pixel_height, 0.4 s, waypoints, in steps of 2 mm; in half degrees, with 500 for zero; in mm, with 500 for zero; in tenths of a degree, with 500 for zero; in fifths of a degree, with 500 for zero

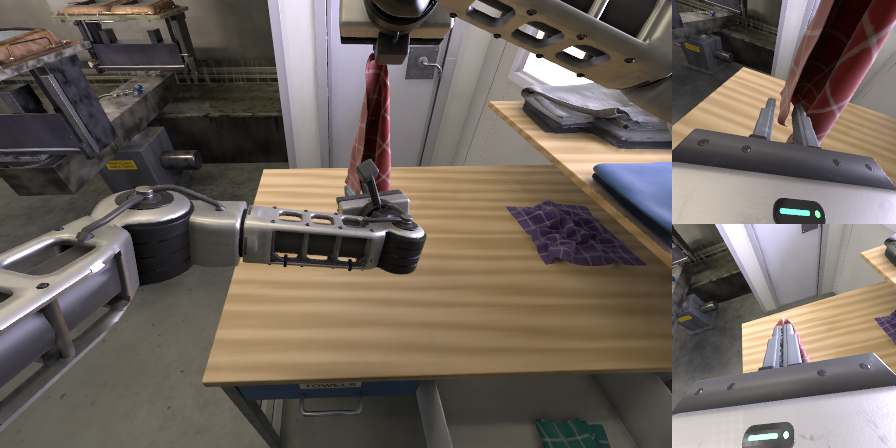R 65 87 448, 5 50 86, 100 0 -6, 2. L 41 331 451, -20 26 94, 98 0 20, 24. Base. Head 0 43. Camera 1360, 0 68 73, 100 0 0

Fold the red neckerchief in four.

R382046637500500500499 L355188514500500500500 B500500500
